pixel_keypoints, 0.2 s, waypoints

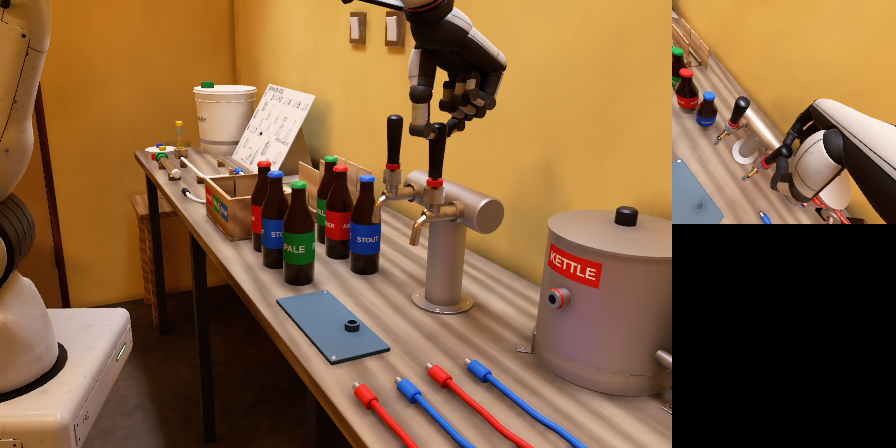R 156 -125 898, -2 95 31, 70 -21 68, 10, tips 24 44 154, 25 87 156, 9 63 89, -14 60 80, -31 59 72. Base. Camera 467, 1 -95 -31

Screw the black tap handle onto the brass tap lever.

R607252499595376508608376488t501509497i502491496m500499500r499499501l501499501 B499500500
